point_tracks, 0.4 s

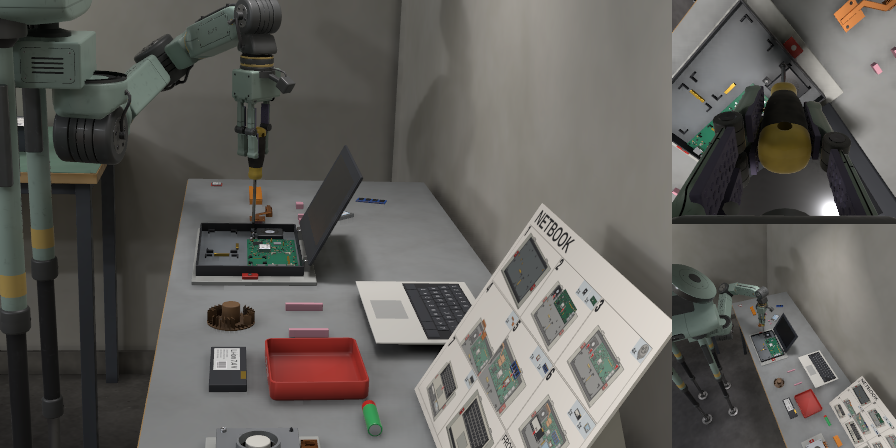R -154 -150 1967, -4 96 27, 60 -20 78, 31. Base. Camera 592, 4 -96 -28
0: (255.7, 82.3, 1.934)
1: (245.8, 146.7, 1.947)
2: (263.3, 143.1, 1.986)
base: (0.000, 0.000, 0.000)

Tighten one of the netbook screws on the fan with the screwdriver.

0: (255.6, 80.0, 1.933)
1: (250.0, 144.4, 1.948)
2: (259.2, 140.7, 1.985)
